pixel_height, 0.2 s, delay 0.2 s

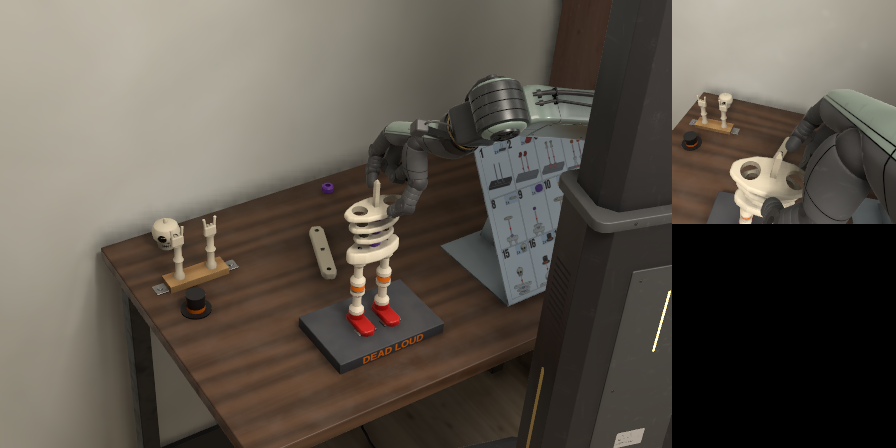R 101 957 1365, -36 92 -13, -35 -1 94, 39, tips 19 16 141, 19 96 142, 8 52 89, -13 49 79. Base. Camera 1216, 2 60 80, 100 -3 0

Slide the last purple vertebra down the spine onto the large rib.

R387187265500504499492t503507490i503494490m500500501r500500501 B500500500
